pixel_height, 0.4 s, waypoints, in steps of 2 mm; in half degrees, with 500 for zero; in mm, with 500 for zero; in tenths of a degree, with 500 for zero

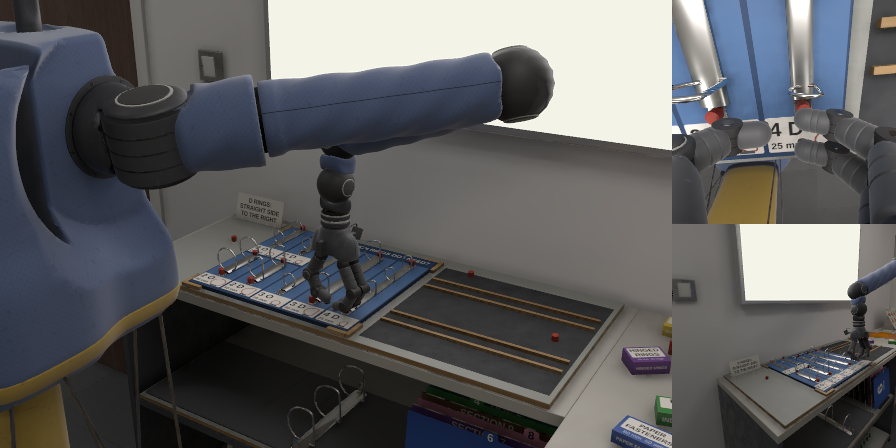R -14 776 1517, -3 100 -5, 74 -1 -67, 20, tips 0 -23 159, 15 18 162, -15 21 160. Base. Camera 1599, 0 36 93, 100 1 0

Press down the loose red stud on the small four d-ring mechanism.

R352293426500500502505t500500500i500507501m500501500 B500500500
